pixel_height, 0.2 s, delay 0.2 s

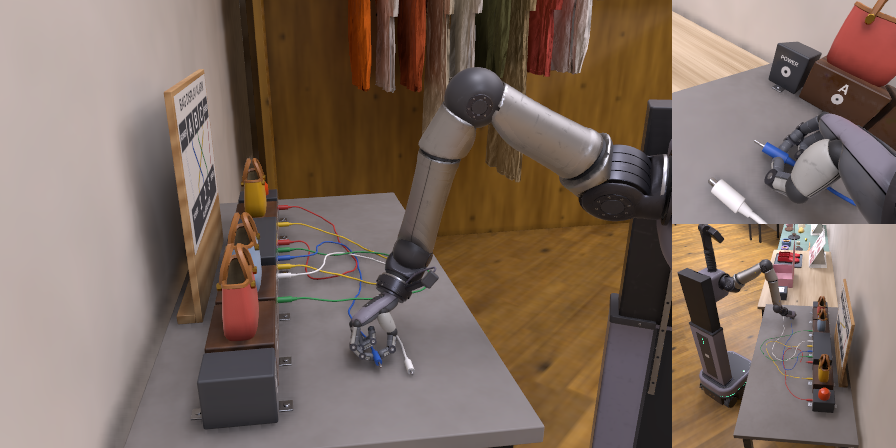R 45 550 813, 9 87 -48, -98 0 -19, 2, tips 14 27 90, 15 47 92, 5 37 53, -8 35 48. Base. Camera 562, -1 35 94, 100 4 0

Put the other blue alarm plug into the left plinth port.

R375347037500500500498t500503499i500497499m500500503r500500502 B500500500
